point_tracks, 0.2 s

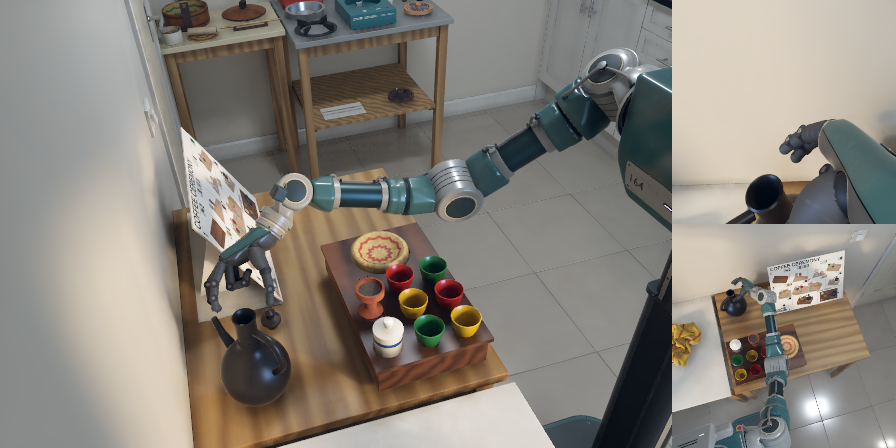R -166 138 1064, 10 97 -23, -99 10 -2, 80, tips 15 -1 124, 24 95 126, 6 94 125, -10 40 66, -22 39 60. Base. Camera 1836, -6 -78 -63
0: (237.5, 235.0, 1.091)
1: (269.9, 297.6, 1.065)
2: (213.9, 303.4, 1.062)
3: (0.015, -0.001, 0.124)
4: (0.024, 0.095, 0.126)
5: (0.006, 0.094, 0.125)
6: (-0.010, 0.040, 0.066)
7: (-0.022, 0.039, 0.060)
base: (0.000, 0.000, 0.000)

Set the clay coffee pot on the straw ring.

0: (239.9, 251.1, 1.100)
1: (265.9, 314.2, 1.072)
2: (222.2, 318.6, 1.070)
3: (0.015, 0.011, 0.124)
4: (0.024, 0.084, 0.126)
5: (0.006, 0.082, 0.125)
7: (-0.021, 0.039, 0.060)
